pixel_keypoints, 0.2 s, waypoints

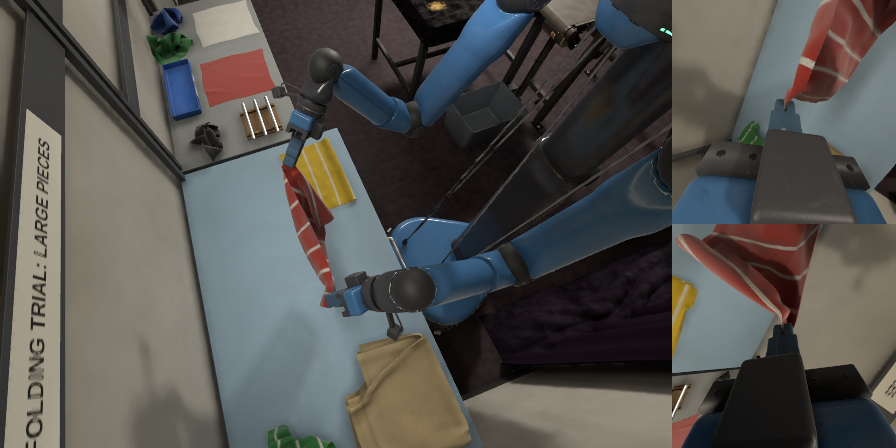R -112 -154 776, -40 80 44, -19 39 -90, 3. L -8 169 713, -63 25 73, 69 -23 68, 3. Base. Camera 1826, -4 -41 -91

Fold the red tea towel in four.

R469343516456412508453414516 L536606475501615474496619480 B500500500
